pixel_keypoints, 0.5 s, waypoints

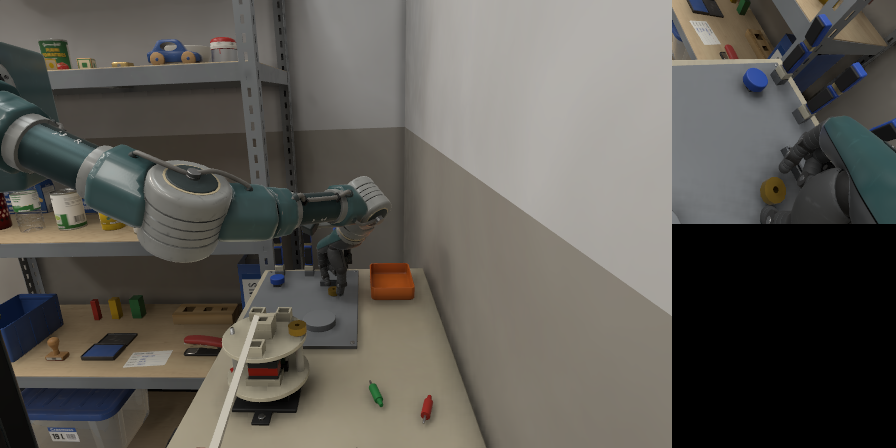R -5 127 845, 5 95 30, -50 -24 83, 21, tips 15 22 124, 15 72 125, 6 43 74, -10 40 66, -21 39 59. Base. Camera 397, -4 -95 -30

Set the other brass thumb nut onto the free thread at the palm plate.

R494514503500599506493590499t500505500i500496500m500500500r500500500l500500499 B500500500
